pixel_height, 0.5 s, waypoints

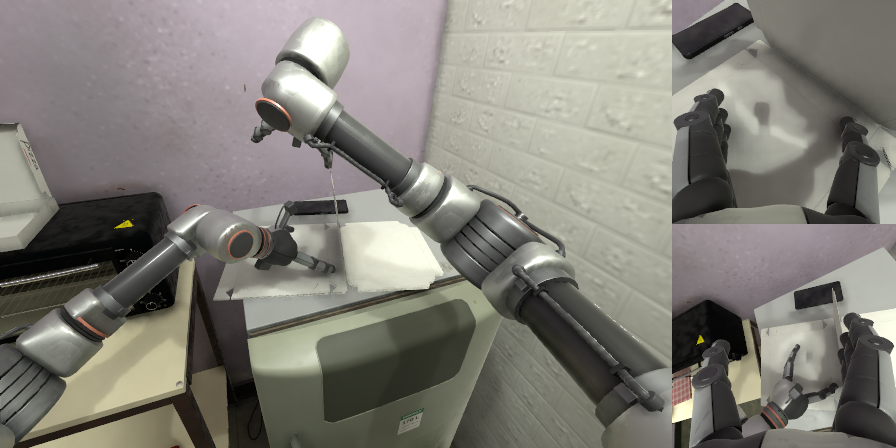R -84 186 609, -24 69 69, 96 25 8, 126, tips 0 -76 145, 23 74 147, 0 74 147, -23 74 146. L -71 429 577, 48 61 63, 74 11 -66, 126, tips 0 76 144, 23 -74 147, 0 -74 147, -23 -74 147. Base. Head -9 32. Camera 454, 0 52 85, 100 0 0

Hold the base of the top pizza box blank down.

R324130294497500499500t500500500i500500500m500500500r500500499 L305253018499500500500t500498501r500509502 B500500500
